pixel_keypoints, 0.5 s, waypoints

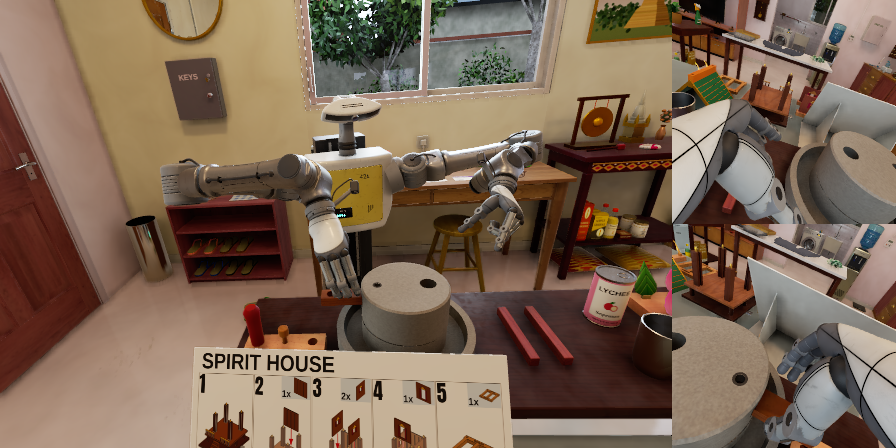R 32 120 676, 33 87 37, 2 39 -92, 54, tips 13 16 134, 25 86 136, 6 85 135, -11 86 131. L 341 28 757, -68 74 1, -37 -35 86, 73, tips 9 10 133, 16 -109 135, 6 -47 82, -11 -42 75. Base. Camera 570, -7 -91 -41

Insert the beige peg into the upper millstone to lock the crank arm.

R465511525491568516487599509t500499500i500500500m500502500r500500500 L658456478613505467634521491t503482501i500513500m500500498r500499497 B500500500
